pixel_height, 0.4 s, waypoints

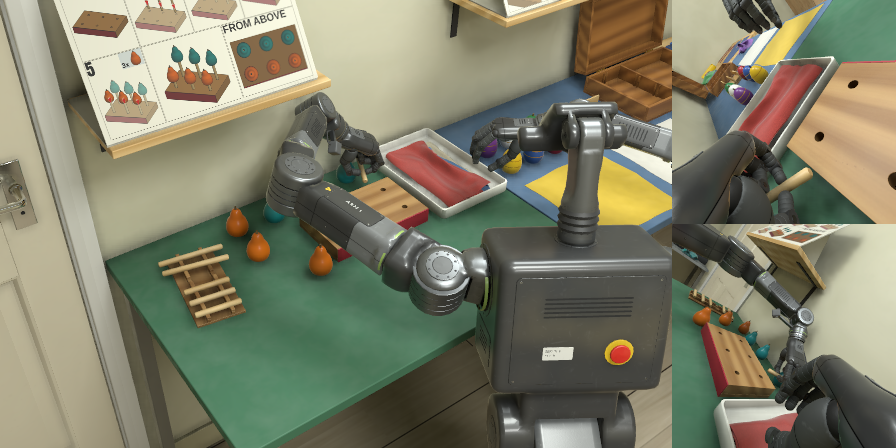R 332 956 1423, -49 87 4, -86 -50 8, 26, tips 15 26 125, 21 67 126, 4 68 125, -12 68 122, -27 69 109. L 64 1046 1503, 2 99 12, -97 5 -23, 2, tips 18 -34 106, 18 -57 108, 7 -45 64, -10 -42 58, -21 -41 53. Base. Camera 1083, 0 62 78, 100 0 0

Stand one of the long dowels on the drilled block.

R484161127500500500501t500500500i500501500m500500500r500500500l500500500 L366148115500500500498t500498499i501504499m500500500r500500500l501501501 B500500500
